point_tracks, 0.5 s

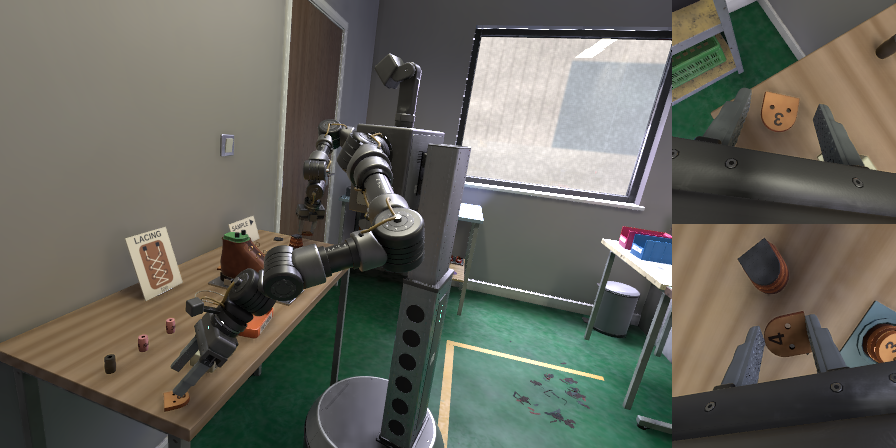R -127 28 1563, -22 81 55, 92 -1 39, 43. L -298 291 701, -66 75 -10, -44 -27 86, 63. Base. Camera 544, 9 -96 -26
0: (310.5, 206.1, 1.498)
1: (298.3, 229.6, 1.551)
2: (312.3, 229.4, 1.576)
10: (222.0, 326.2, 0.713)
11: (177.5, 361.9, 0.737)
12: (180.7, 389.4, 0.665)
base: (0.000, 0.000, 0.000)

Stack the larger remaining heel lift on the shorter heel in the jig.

0: (318.5, 208.6, 1.497)
1: (310.8, 231.5, 1.566)
2: (323.2, 232.7, 1.566)
10: (222.0, 326.1, 0.713)
11: (177.5, 361.8, 0.737)
12: (180.7, 389.2, 0.666)
